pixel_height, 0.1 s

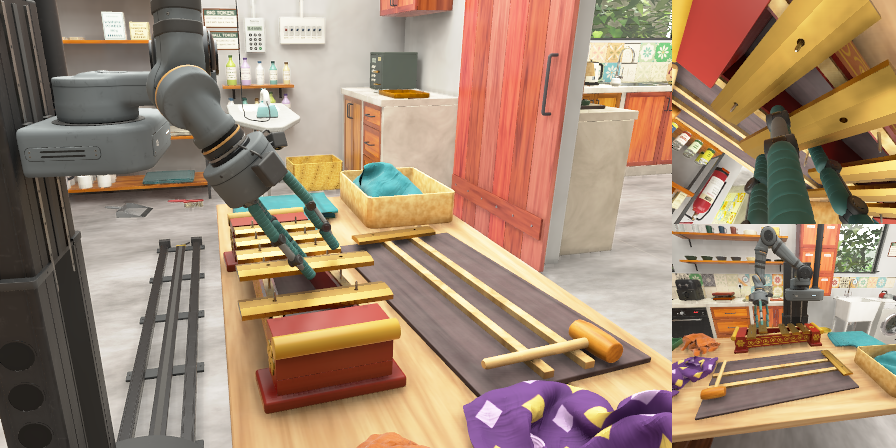R -37 300 739, 54 83 17, -81 56 -19, 56. Base. Camera 440, 0 32 95, 100 0 0

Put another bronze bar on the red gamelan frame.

R311256136500500500487 B500500500
